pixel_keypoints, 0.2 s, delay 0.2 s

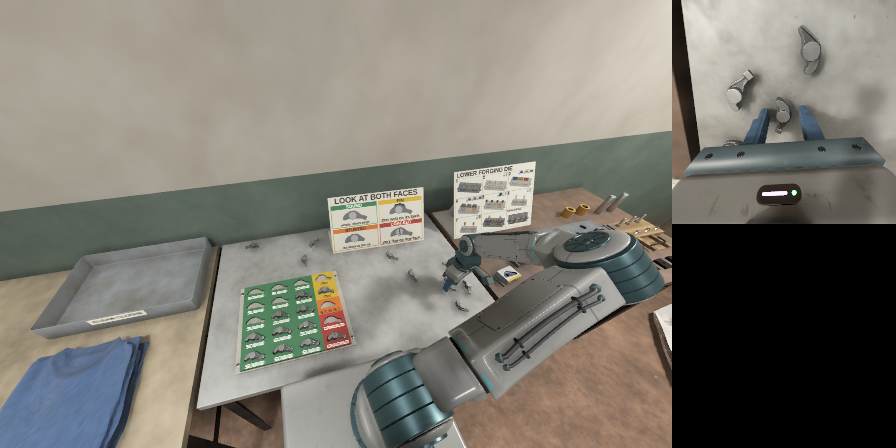R 432 229 881, 0 73 68, -84 37 -39, 42. Base. Camera 787, 0 -73 -68

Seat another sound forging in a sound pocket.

R625560500615587491611591509 B500500500
